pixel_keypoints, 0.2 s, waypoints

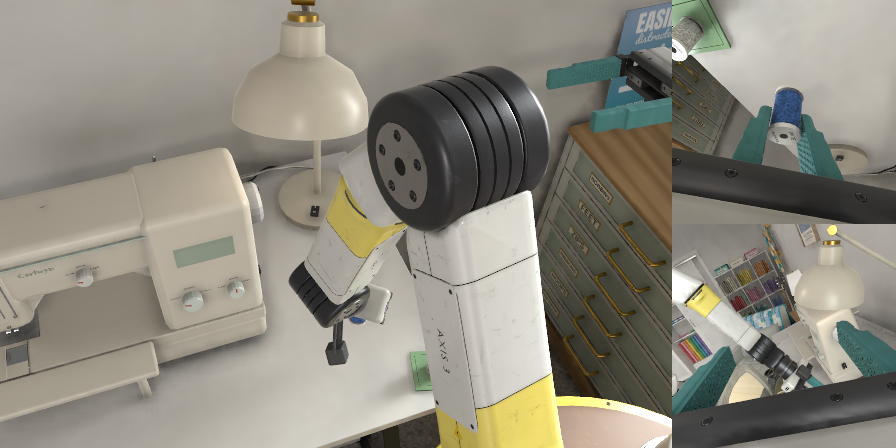R 299 -155 852, -98 19 -9, -18 -57 80, 110. L 38 121 1070, 18 18 97, -94 -27 22, 29. Camera 1002, 2 -66 -75

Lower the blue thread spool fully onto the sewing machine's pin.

R829287500765347500716280500 L487598460495603462508608468
